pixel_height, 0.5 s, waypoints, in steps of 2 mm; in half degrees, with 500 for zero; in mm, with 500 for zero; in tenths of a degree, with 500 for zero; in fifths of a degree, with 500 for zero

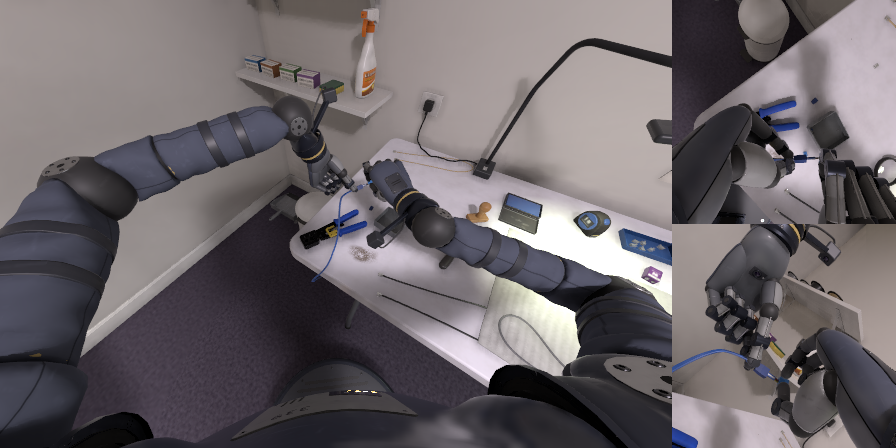R 86 380 440, -16 67 72, -42 -71 57, 0, tips 17 35 106, 19 56 108, 7 45 63, -10 43 56, -22 42 51. L 40 383 419, 77 59 -25, 37 -73 -58, 0, tips 13 -41 124, 17 -53 126, 7 -45 62, -10 -43 56, -22 -42 51. Base. Head -6 52. Camera 1319, 0 78 62, 100 0 0

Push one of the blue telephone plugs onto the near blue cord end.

R371180470500500500501t501507497i502492495m500500500r500500500l501500500 L352187468t503489496i502511496m500500500r500500500l500500500 B500500500
